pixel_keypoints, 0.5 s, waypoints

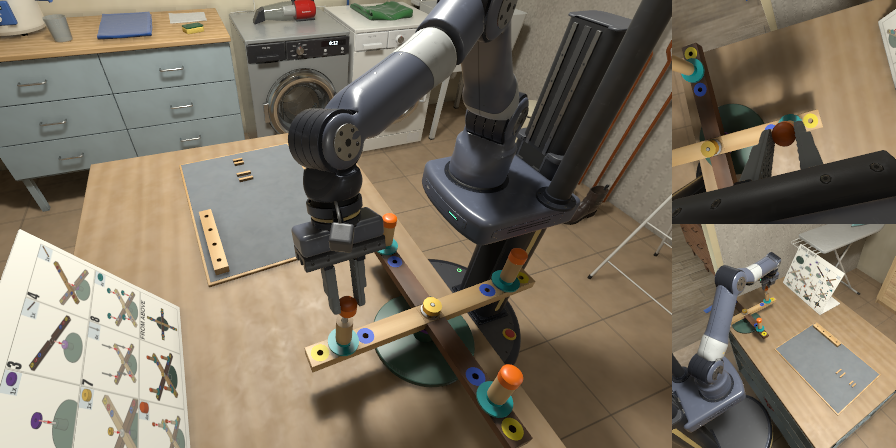R 15 106 524, 12 91 40, -92 25 -30, 27. Base. Camera 636, 2 -74 -67

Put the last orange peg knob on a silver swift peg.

R499492505516605496502613511 B500500500
